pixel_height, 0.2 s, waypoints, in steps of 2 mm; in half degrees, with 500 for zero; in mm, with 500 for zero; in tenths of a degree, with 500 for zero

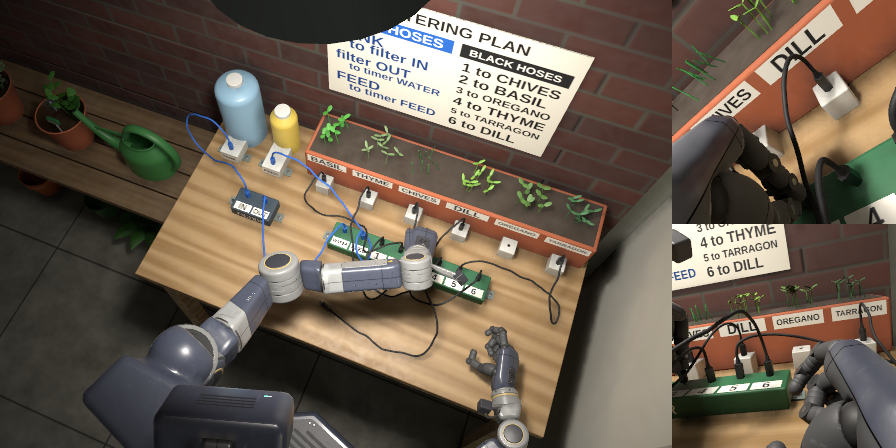R 317 1459 371, -48 52 71, 58 -42 70, 26, tips 16 18 106, 17 75 108, 6 44 74, -10 40 66, -21 39 59. L 194 1444 590, -4 100 9, -30 8 -95, 0, tips 14 -39 124, 23 -46 124, 6 -54 126, -10 -42 60, -21 -41 54. Base. Camera 2372, -1 91 42, 100 2 0

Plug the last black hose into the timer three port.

R477339456500500500499t500500500m500500499l500500500 L419255456499500501500t502492498i499500500m500505498r500500500l500500500 B500500500
